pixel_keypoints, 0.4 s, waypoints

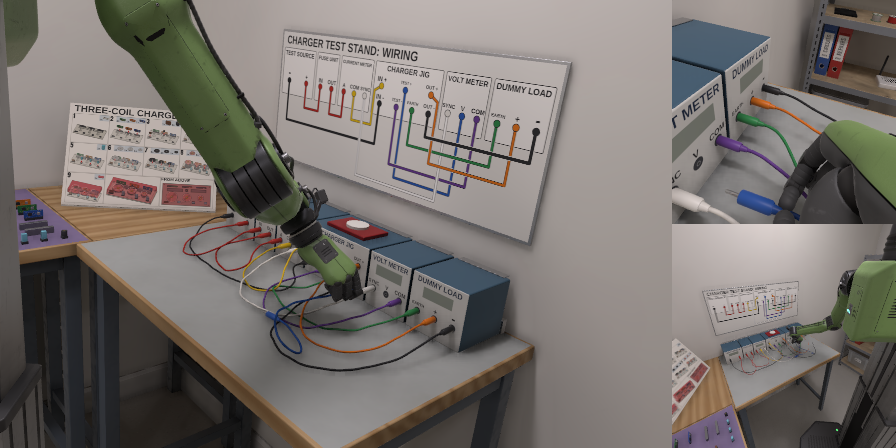R 16 141 1147, 14 78 62, 68 38 -62, 0, tips 18 37 106, 19 52 108, 7 45 64, -10 43 57. Base. Camera 536, 11 -95 -31

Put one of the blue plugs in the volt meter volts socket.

R520551516523615514531622514t500504498i501495497m500499503r500499502 B500500500
